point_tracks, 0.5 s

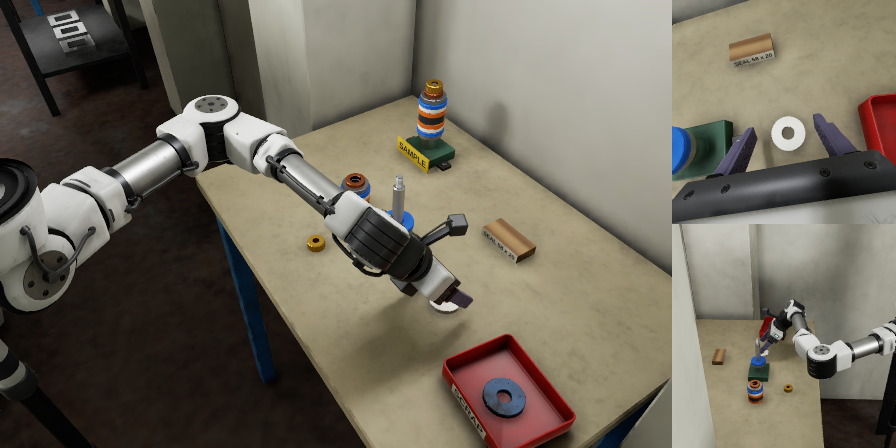R 179 94 855, 56 33 76, 51 58 -63, 79. Base. Camera 716, -4 -72 -69
0: (412.1, 260.6, 0.764)
1: (426.5, 262.2, 0.886)
2: (465.8, 302.0, 0.823)
base: (0.000, 0.000, 0.000)

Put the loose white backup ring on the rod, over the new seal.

0: (412.9, 268.0, 0.776)
1: (428.5, 269.9, 0.895)
2: (464.5, 306.8, 0.837)
